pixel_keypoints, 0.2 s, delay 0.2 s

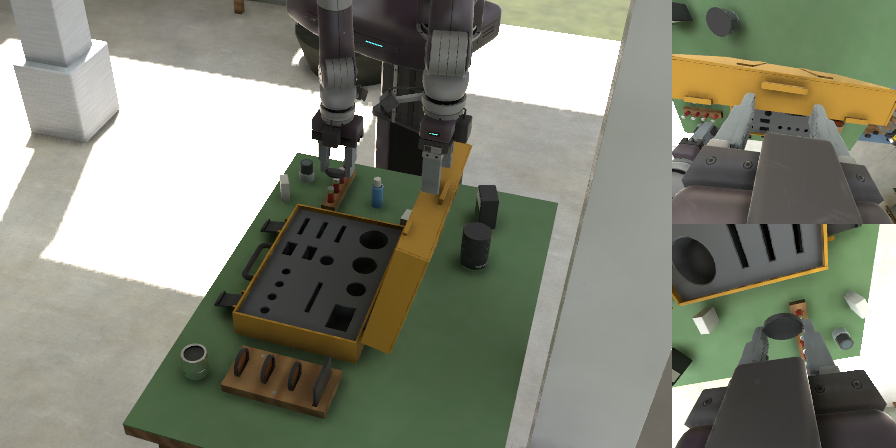R 3 -119 1770, 0 76 64, -93 -23 27, 44. L 169 -86 1430, 0 77 64, -35 60 -72, 69. Base. Camera 1177, 0 -77 -64

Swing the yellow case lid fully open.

R501341500514418500488409499 L606297481587413483613372482 B500500500
